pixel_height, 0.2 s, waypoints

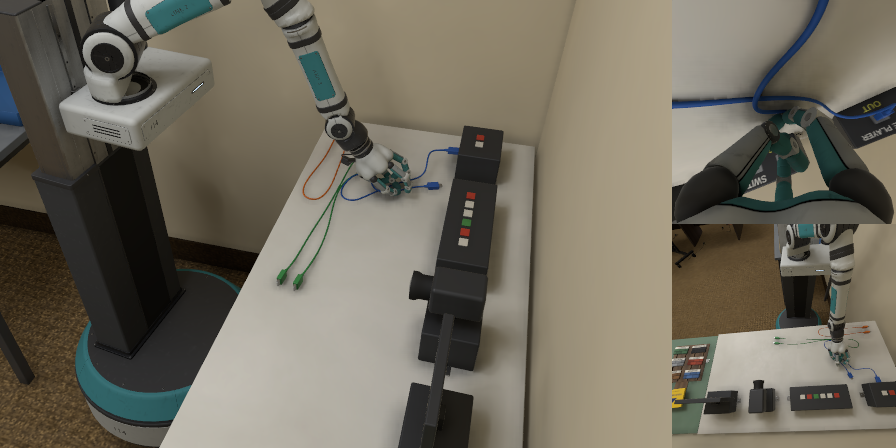R 160 997 1288, 60 80 0, 80 -60 -1, 49, tips 0 28 100, 6 2 145, 20 28 147, -20 28 147, -7 -1 146. Base. Camera 1012, 0 66 75, 100 0 0

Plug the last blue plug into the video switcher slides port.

R394188013500500501500t500500500i499497500m499500499r500500500l501499499 B500500500
